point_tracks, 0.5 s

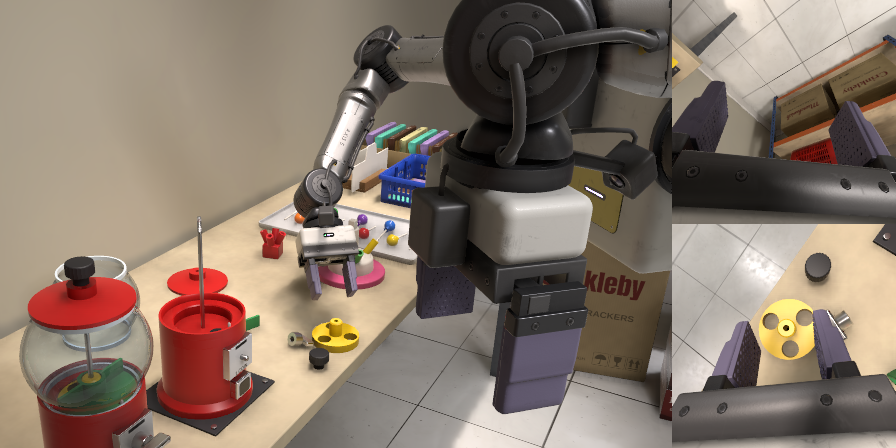R -4 108 1218, 16 92 -35, -96 7 -26, 50. L 88 68 436, -4 93 38, 30 37 -88, 94. Base. Camera 649, 4 -93 -38
0: (321.5, 221.7, 1.261)
1: (352.6, 286.1, 1.228)
2: (312.3, 289.8, 1.209)
10: (507.8, 141.9, 0.391)
11: (533.9, 390.6, 0.386)
12: (441.7, 292.8, 0.487)
base: (0.000, 0.000, 0.000)

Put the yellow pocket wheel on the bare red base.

0: (335.4, 228.6, 1.292)
1: (357.0, 288.7, 1.227)
2: (315.4, 288.2, 1.223)
10: (507.2, 141.6, 0.391)
11: (533.4, 390.4, 0.386)
12: (441.2, 292.7, 0.486)
